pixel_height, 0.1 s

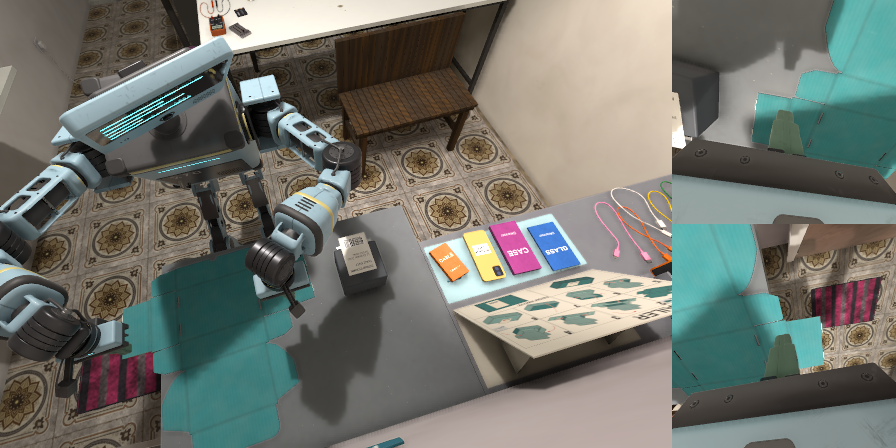R -515 747 102, 1 100 1, -95 1 -32, 0. L -143 750 226, 1 100 0, -95 1 -30, 0. Base. Camera 862, -4 87 49, 100 4 0

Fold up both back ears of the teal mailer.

R125349109500500500501 L290295105500500500500 B500500500
